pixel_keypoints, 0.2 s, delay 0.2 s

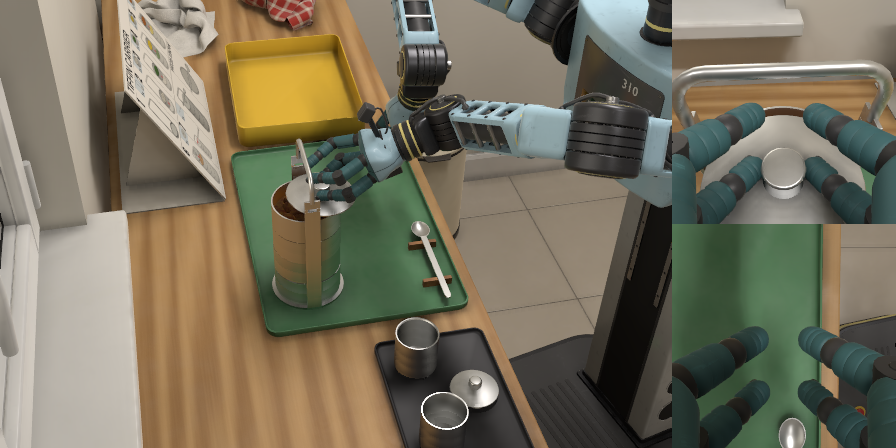R 121 -145 1729, -8 48 87, 98 -14 16, 16, tips 19 -16 131, 19 16 131, -19 16 131, -19 -17 132. L -27 -71 1502, -91 37 17, -12 -65 75, 21, tips 19 18 131, 19 -19 131, -19 -20 131, -19 20 131. Base. Camera 1151, 0 -76 -65

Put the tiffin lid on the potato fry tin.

R576318500558379500575375500i500500500m500500500r500500500 L537393501464425499466446501t500500500i500500500m500508498r500492498 B500500500
